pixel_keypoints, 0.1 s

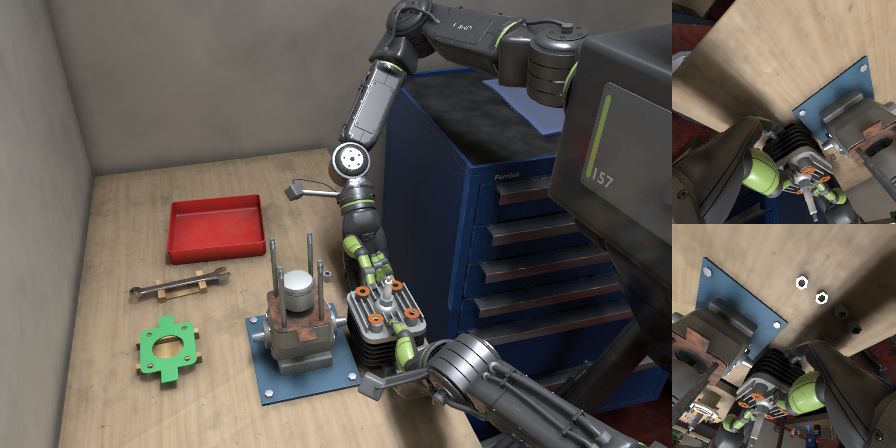R 55 105 958, 25 63 -73, -1 76 65, 56, tips 16 32 124, 25 102 125, 7 103 126, -10 41 58, -21 40 53. L 83 164 872, -25 -47 85, -3 -87 -49, 59, tips 15 -28 123, 24 -102 125, 6 -103 125, -10 -43 56, -22 -42 51. Base. Camera 706, 0 -82 -57

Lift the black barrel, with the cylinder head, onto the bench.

R513522495536558482532634510t500452497i499504499m499504500r500499507l500499506 L587752501557639505556691497t503474490i498525503m500519500r500500500l500500500 B500500500
